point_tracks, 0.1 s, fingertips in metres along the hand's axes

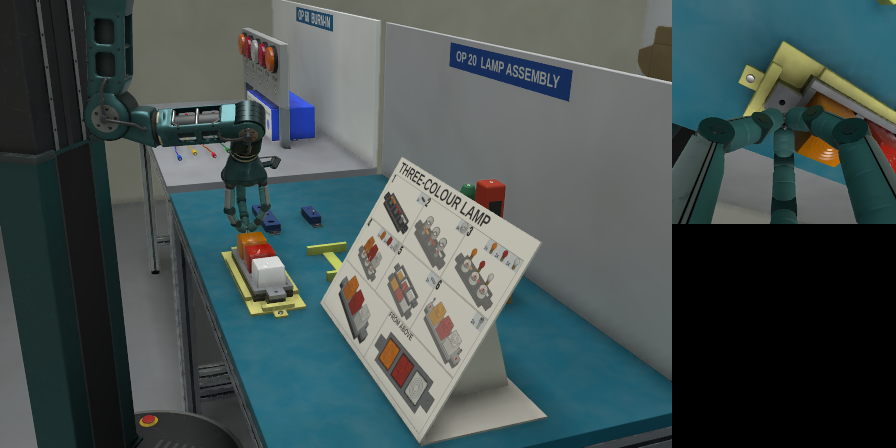R -191 1 1528, 1 95 30, 33 28 -90, 5, tips 0 -10 153, 9 5 152, -10 6 152. Base. Camera 608, 1 -94 -35
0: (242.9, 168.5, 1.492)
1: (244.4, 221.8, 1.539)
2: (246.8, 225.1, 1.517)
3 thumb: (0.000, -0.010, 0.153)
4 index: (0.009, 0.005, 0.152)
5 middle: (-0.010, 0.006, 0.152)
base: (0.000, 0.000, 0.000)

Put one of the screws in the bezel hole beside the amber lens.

0: (242.9, 172.3, 1.494)
1: (244.5, 225.9, 1.538)
2: (246.5, 228.5, 1.520)
3 thumb: (0.000, -0.005, 0.150)
4 index: (0.003, 0.002, 0.149)
5 middle: (-0.004, 0.002, 0.149)
